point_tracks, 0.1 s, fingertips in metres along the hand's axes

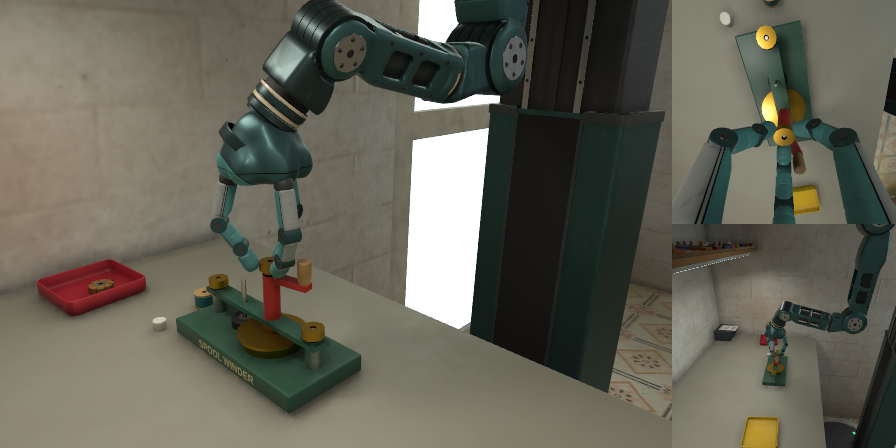R -75 38 562, 0 95 31, 100 -2 6, 24, tips 0 -20 153, 18 10 152, -17 10 153. Base. Camera 340, 0 -95 -31
0: (263.8, 150.7, 0.525)
1: (249.3, 257.3, 0.561)
2: (288.2, 256.4, 0.564)
3 thumb: (0.000, -0.020, 0.153)
4 index: (0.018, 0.010, 0.152)
5 middle: (-0.017, 0.010, 0.153)
base: (0.000, 0.000, 0.000)

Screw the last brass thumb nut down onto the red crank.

0: (264.6, 152.3, 0.526)
1: (251.8, 258.1, 0.563)
2: (286.6, 258.3, 0.563)
3 thumb: (0.000, -0.017, 0.152)
4 index: (0.016, 0.009, 0.151)
5 middle: (-0.013, 0.007, 0.151)
